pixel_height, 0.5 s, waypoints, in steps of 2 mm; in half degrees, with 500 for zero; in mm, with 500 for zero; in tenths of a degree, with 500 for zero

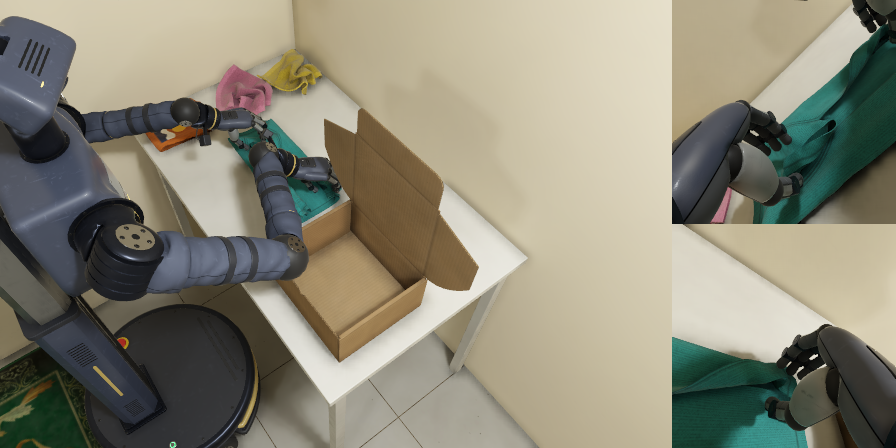R -35 1123 942, 24 97 3, 93 -24 27, 36, tips 15 21 124, 21 72 125, 4 72 125, -12 72 121, -28 74 109. L -236 1112 1092, 29 95 11, -89 31 -33, 36, tips 15 -21 124, 21 -72 125, 4 -72 125, -12 -72 122, -28 -74 109. Base. Camera 1933, 0 81 59, 100 0 0

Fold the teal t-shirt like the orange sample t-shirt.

R306185418498480507499t500499500i500500501m500500500r500500501l500500500 L251132430498510511499t500500500i500500500m500500500r500500500l500500500 B500500500
